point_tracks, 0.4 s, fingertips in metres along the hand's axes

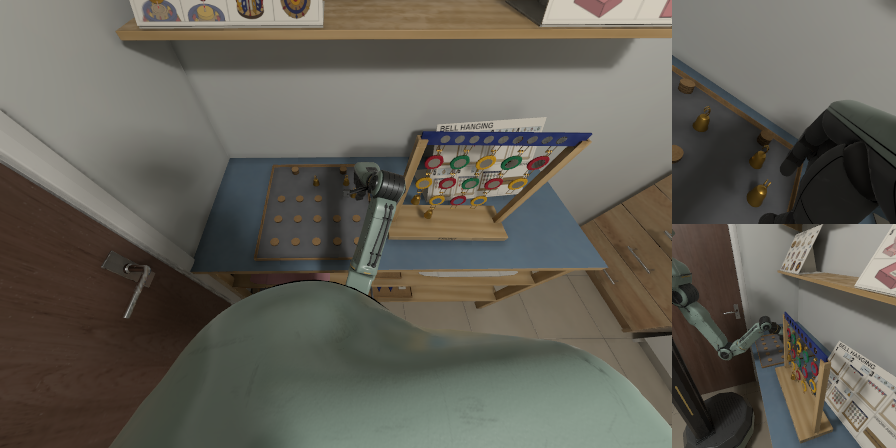R 78 -129 821, -12 35 93, -6 -94 35, 28, tips 19 23 148, 20 88 150, 8 52 89, -13 48 80. Base. Camera 1549, 0 -54 -84
0: (364.0, 168.9, 0.710)
1: (356.9, 193.6, 0.813)
2: (355.6, 182.0, 0.829)
3 thumb: (0.019, 0.023, 0.148)
4 index: (0.020, 0.088, 0.150)
5 middle: (0.008, 0.052, 0.089)
6 ring: (-0.013, 0.048, 0.080)
base: (0.000, 0.000, 0.000)

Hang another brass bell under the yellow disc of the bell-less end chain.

0: (367.3, 160.8, 0.762)
1: (355.8, 186.6, 0.856)
2: (357.3, 177.0, 0.878)
3 thumb: (0.019, 0.023, 0.149)
5 middle: (0.007, 0.052, 0.089)
6 ring: (-0.013, 0.048, 0.079)
